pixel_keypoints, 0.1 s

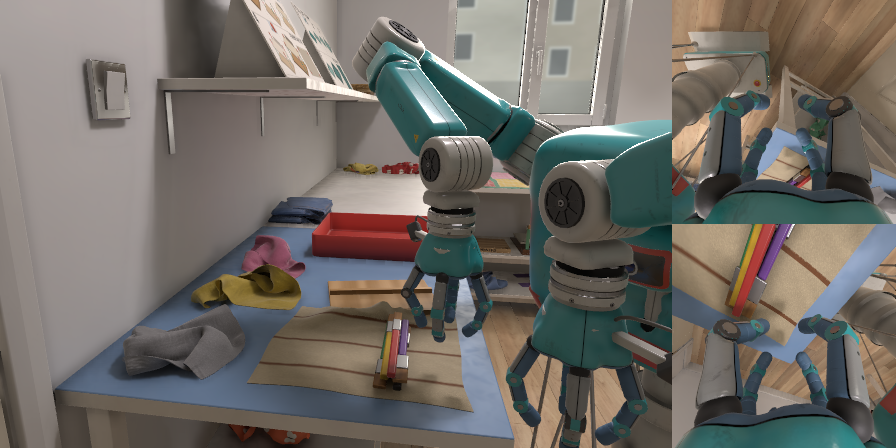R 146 133 627, 0 97 24, 91 10 -40, 46, tips 0 -30 123, 30 0 123, 0 30 123, -30 0 123. L 220 187 442, 0 97 24, -41 22 -88, 45, tips 0 29 124, 29 0 123, 0 -29 123, -30 0 123. Base. Camera 371, 0 -97 -24

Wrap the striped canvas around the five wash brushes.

R612518501581639502633653500t500500500i500500500m500500500r500500500 L744617502729827498728762506t500499500i500500500m500501500r500500500 B498505437
